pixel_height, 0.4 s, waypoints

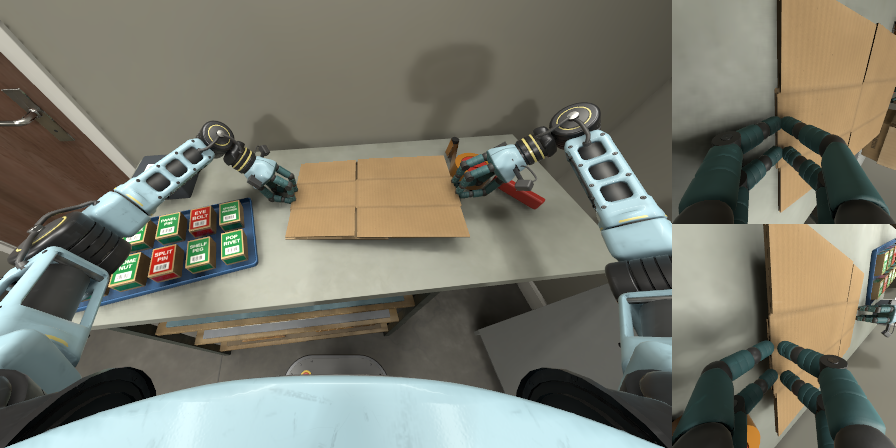R 312 415 408, -66 75 4, -75 -66 5, 3, tips 19 -18 130, 19 1 129, -19 3 130, -19 -15 133. L -125 471 432, 66 75 -4, 75 -66 -4, 0, tips 19 4 131, 19 -9 131, -19 -9 131, -19 5 130. Base. Head 0 55. Camera 489, 0 82 57, 100 0 0

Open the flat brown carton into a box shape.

R450163143500499501497t500506499i500496498m500496498r500511495 L290193017500500499500t500497499i500504498m500505498r500498499 B500500500
